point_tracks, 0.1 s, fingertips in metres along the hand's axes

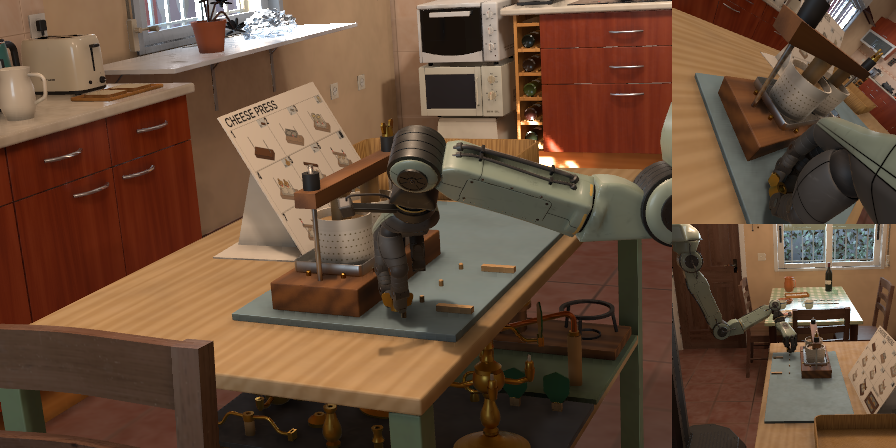R 90 107 1638, 8 96 26, -12 -25 96, 9, tips 19 42 148, 31 69 150, 8 70 148, -13 50 70. Base. Camera 574, -8 -96 -25
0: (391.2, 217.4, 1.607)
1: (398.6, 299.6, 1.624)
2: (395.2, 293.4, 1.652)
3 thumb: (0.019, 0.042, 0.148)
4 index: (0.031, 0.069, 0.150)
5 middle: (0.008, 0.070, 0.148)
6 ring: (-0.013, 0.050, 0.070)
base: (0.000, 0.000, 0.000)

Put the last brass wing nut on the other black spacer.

0: (386.9, 193.0, 1.600)
1: (394.2, 274.9, 1.621)
2: (391.0, 271.0, 1.641)
3 thumb: (0.021, 0.049, 0.146)
4 index: (0.030, 0.063, 0.147)
6 ring: (-0.013, 0.050, 0.068)
